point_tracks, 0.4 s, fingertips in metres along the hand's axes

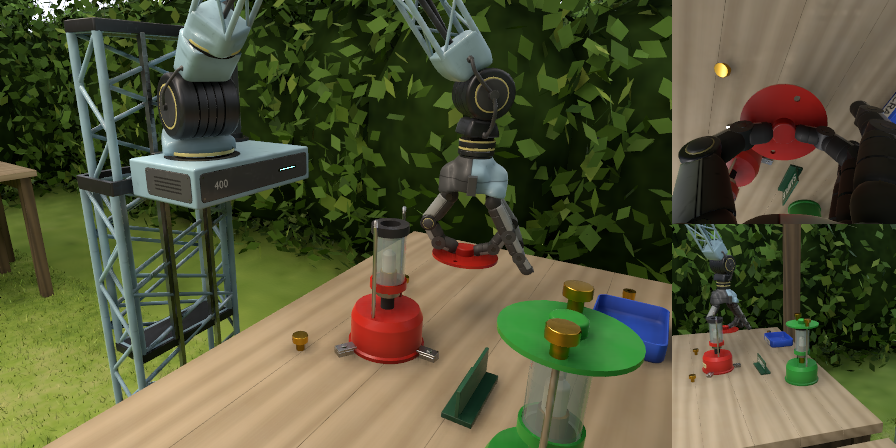R 234 51 853, -2 95 31, 96 11 -28, 24, tips 0 -25 158, 30 95 176, 0 22 160, -30 103 173. Camera 426, 0 -95 -31
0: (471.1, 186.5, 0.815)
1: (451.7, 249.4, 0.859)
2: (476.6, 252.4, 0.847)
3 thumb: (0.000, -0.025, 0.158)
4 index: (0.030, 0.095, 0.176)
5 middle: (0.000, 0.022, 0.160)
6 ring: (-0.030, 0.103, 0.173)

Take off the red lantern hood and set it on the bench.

0: (466.4, 232.6, 0.842)
1: (452.4, 292.1, 0.883)
2: (468.3, 294.2, 0.875)
3 thumb: (0.000, -0.008, 0.149)
4 index: (0.030, 0.096, 0.176)
5 middle: (0.000, -0.006, 0.143)
6 ring: (-0.030, 0.109, 0.170)
